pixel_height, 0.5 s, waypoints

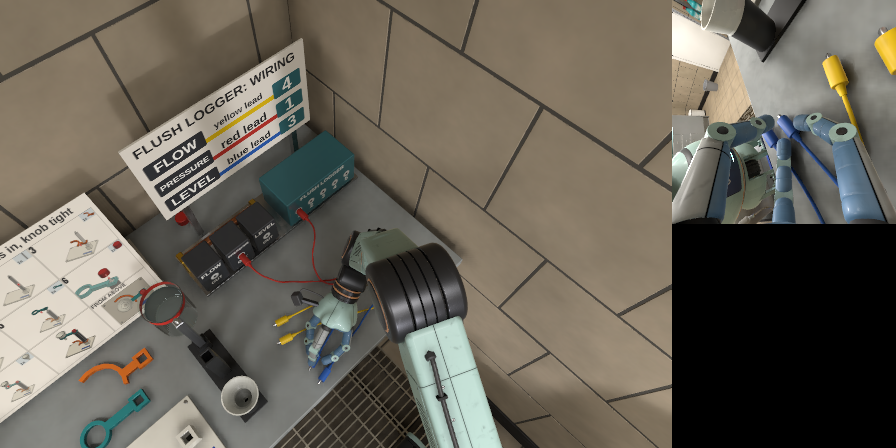R -51 972 207, -39 64 -66, 33 77 55, 26, tips 0 -21 146, 18 11 147, -18 11 147. Base. Camera 995, -1 88 48, 100 1 0

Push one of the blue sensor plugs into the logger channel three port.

R316356015500500500502t500500500i501503500m500502500 B500500500
